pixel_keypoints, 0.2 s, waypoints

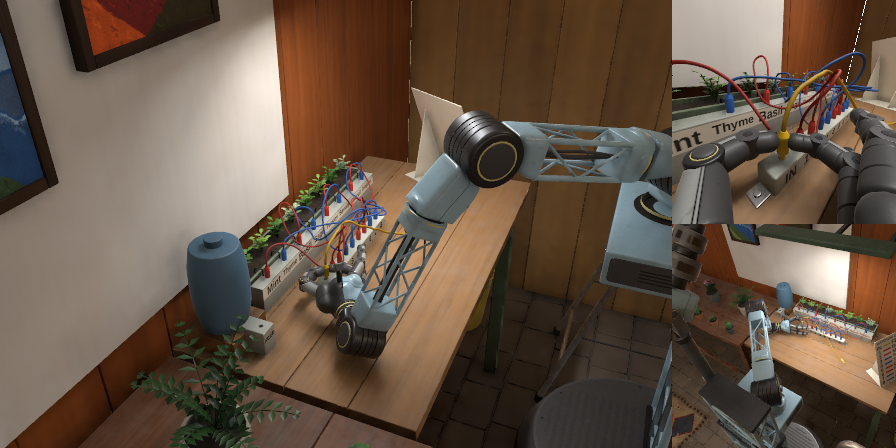R -25 108 1550, -28 -47 84, 96 -17 22, 8, tips 0 -18 157, 30 95 176, 0 14 158, -30 94 176. Base. Camera 1750, -3 -86 -51

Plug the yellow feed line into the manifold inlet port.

R502604503484564503492562502t500512493i500500500m500481489r500500500 B500500500
